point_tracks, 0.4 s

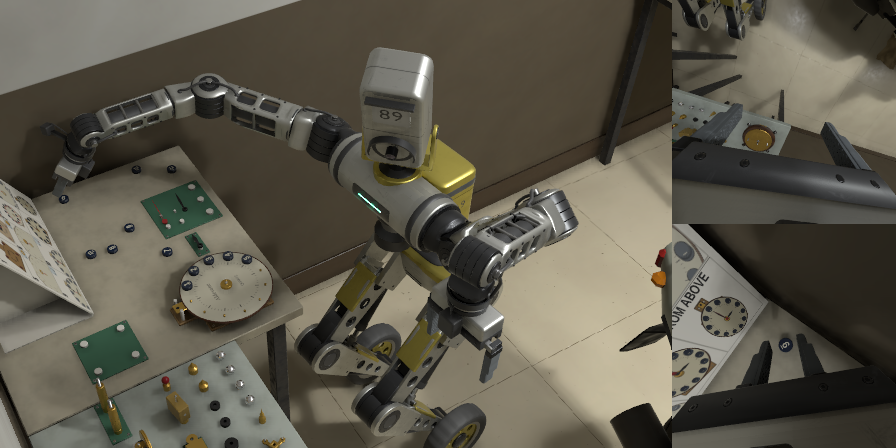R -654 -92 2101, -49 56 67, 17 -69 70, 35. L 197 202 1410, -1 71 70, 62 55 -55, 110. Base. Camera 1469, 1 -71 -70
0: (75.0, 153.6, 2.020)
1: (55.9, 192.2, 2.081)
2: (65.0, 176.9, 2.120)
10: (467.0, 300.4, 1.326)
11: (487.7, 375.6, 1.374)
12: (430.6, 324.1, 1.446)
base: (0.000, 0.000, 0.000)

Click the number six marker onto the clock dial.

0: (75.5, 158.6, 2.025)
1: (55.7, 195.8, 2.087)
2: (65.4, 180.6, 2.126)
10: (467.3, 300.4, 1.326)
11: (487.9, 375.5, 1.374)
12: (430.9, 324.0, 1.446)
